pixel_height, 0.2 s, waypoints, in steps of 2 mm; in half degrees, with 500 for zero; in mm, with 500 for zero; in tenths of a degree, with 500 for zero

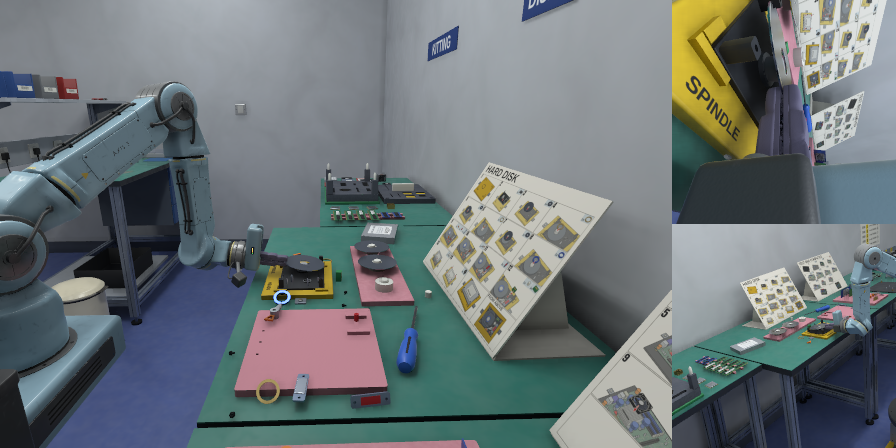R -129 355 887, 99 14 3, 14 -99 0, 0. Base. Camera 1219, 0 29 96, 100 0 0

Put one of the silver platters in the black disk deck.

R281261430500500500499
